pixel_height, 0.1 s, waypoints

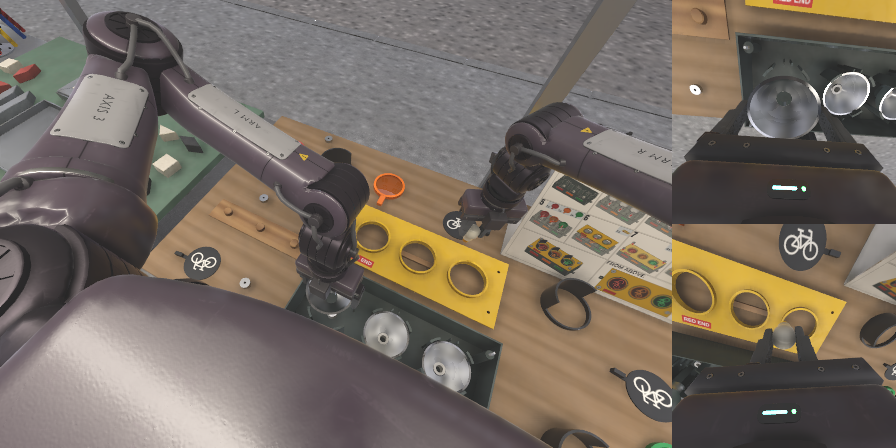R 309 575 340, -1 100 0, 100 1 -9, 30. L -12 573 201, 0 100 0, 88 0 -47, 99. Base. Camera 747, 0 85 53, 100 0 0

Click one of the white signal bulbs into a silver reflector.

R472230172500499499492 L331301106500500500496 B500500500
